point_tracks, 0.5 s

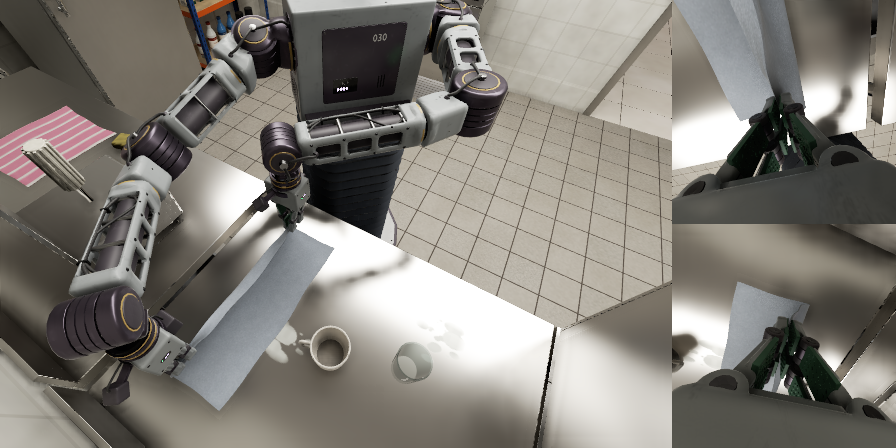R -294 251 560, -1 57 82, -87 -41 27, 3. L -107 -10 748, -2 57 82, -87 -41 27, 3. Camera 705, 2 -57 -82
0: (145.3, 341.6, 0.461)
1: (182.9, 360.3, 0.557)
2: (173.8, 353.7, 0.563)
10: (286.7, 187.1, 0.650)
11: (288.5, 217.0, 0.752)
12: (296.2, 220.8, 0.745)

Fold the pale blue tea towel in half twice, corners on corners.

0: (149.3, 344.6, 0.463)
1: (186.5, 363.3, 0.558)
2: (176.4, 356.0, 0.565)
10: (289.2, 189.5, 0.651)
11: (290.1, 218.8, 0.754)
12: (298.8, 223.1, 0.747)
